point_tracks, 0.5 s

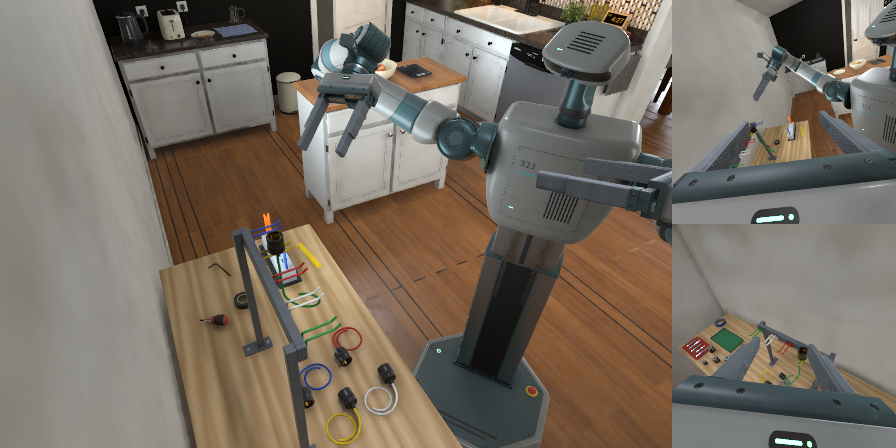R -28 -159 875, -40 89 -20, -80 -23 56, 88. L 351 -76 637, -59 -27 76, 80 -22 55, 128. Camera 1948, -2 -77 -63
0: (344.4, 96.7, 0.900)
1: (342.6, 148.9, 0.845)
2: (301.6, 142.2, 0.906)
10: (665.1, 188.6, 0.546)
11: (593.4, 165.0, 0.678)
12: (543.7, 180.3, 0.596)

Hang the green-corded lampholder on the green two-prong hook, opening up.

0: (321.0, 151.7, 0.905)
1: (307.7, 210.6, 0.894)
2: (283.6, 192.2, 0.956)
10: (665.4, 188.8, 0.545)
11: (593.6, 165.3, 0.677)
12: (543.9, 180.5, 0.596)
